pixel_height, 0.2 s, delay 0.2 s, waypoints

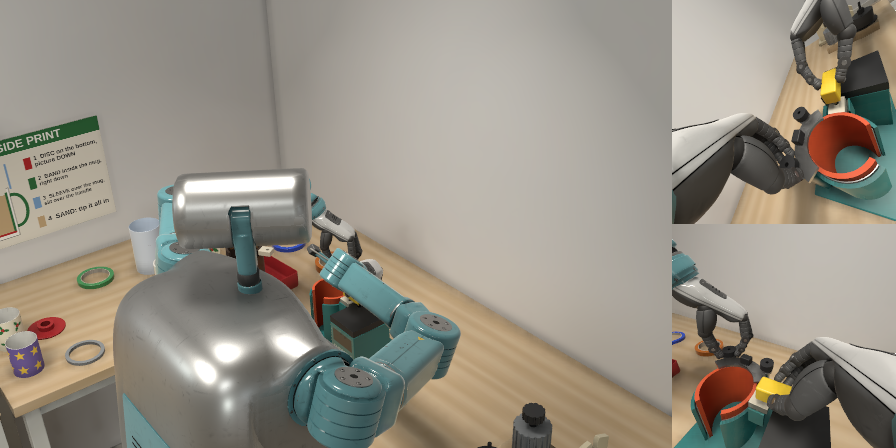R -8 992 1539, -27 84 47, 82 -6 57, 19, tips 15 29 124, 21 62 126, 4 63 126. L -42 1011 1681, 0 100 -1, -98 0 18, 18, tips 20 -30 125, 24 -62 125, 6 -63 125. Base. Camera 1172, -2 47 88, 100 5 0

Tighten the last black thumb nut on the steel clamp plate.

R355293168500500500485t502521493i499487496m501492496 L340263161501499500485t491480493i498511497m500509496 B500500500
